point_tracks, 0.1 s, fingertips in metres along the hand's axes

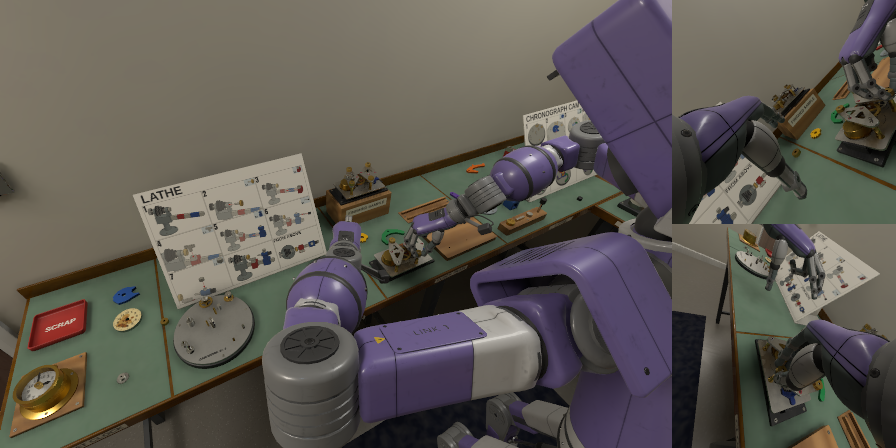R 227 74 874, -7 76 65, -99 -15 7, 8, tips 16 36 125, 24 58 125, 6 60 125, -10 40 62. L 35 60 821, -1 36 93, -9 93 -36, 96, tips 15 12 123, 24 -105 124, 6 -106 125, -10 -40 66. Base. Camera 713, 0 -74 -67
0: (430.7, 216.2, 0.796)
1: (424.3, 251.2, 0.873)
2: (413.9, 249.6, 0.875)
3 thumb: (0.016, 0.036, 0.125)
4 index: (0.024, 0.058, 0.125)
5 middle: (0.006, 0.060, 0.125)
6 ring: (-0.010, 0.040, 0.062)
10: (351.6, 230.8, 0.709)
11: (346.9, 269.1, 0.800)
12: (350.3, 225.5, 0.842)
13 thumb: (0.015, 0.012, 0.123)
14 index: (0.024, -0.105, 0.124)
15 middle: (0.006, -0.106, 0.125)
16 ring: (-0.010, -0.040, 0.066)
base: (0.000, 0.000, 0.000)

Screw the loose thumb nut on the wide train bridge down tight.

0: (431.8, 217.1, 0.794)
1: (423.5, 251.9, 0.872)
2: (416.1, 249.6, 0.876)
3 thumb: (0.018, 0.060, 0.115)
4 index: (0.022, 0.048, 0.121)
5 middle: (0.006, 0.048, 0.120)
6 ring: (-0.010, 0.040, 0.060)
10: (351.5, 230.8, 0.710)
11: (346.8, 269.1, 0.801)
12: (350.3, 225.5, 0.842)
14 index: (0.024, -0.106, 0.124)
15 middle: (0.005, -0.106, 0.125)
